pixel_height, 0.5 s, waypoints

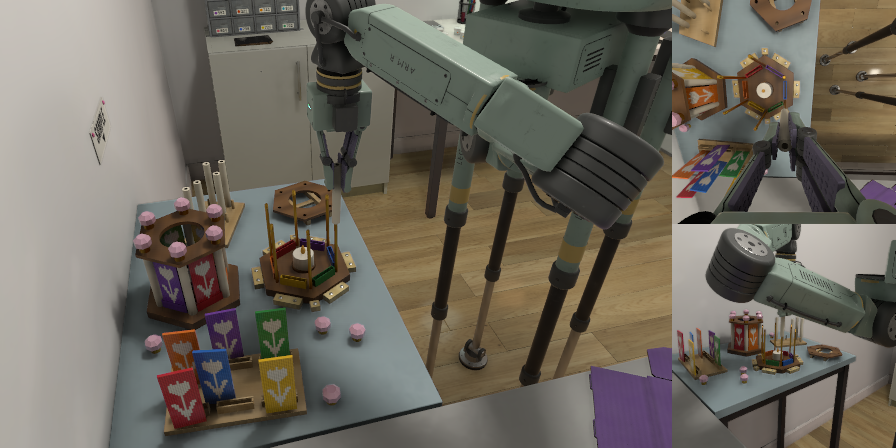R -2 402 682, -3 100 1, 97 3 25, 10. Base. Camera 617, 0 59 81, 100 1 0

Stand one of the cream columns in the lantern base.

R334212146498500495490 B500500500
